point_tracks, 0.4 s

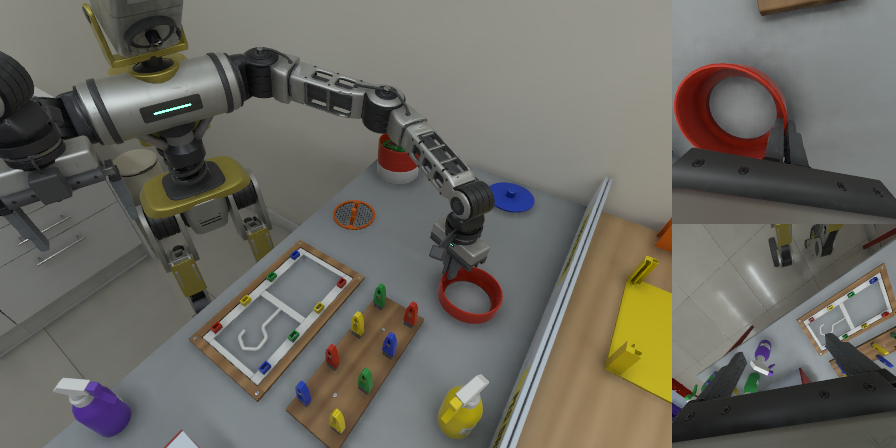R -364 1 531, 3 71 70, 85 -38 35, 110. L 252 106 803, 3 71 70, -52 -59 62, 4. Base. Camera 675, -3 -71 -70
0: (37.3, 154.7, 0.447)
1: (36.2, 241.6, 0.508)
2: (133.5, 207.7, 0.554)
10: (460.2, 233.3, 0.719)
11: (445.0, 267.3, 0.810)
12: (452.7, 274.5, 0.795)
base: (0.000, 0.000, 0.000)

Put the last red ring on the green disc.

10: (459.3, 212.1, 0.713)
11: (444.9, 249.1, 0.803)
12: (451.0, 255.1, 0.791)
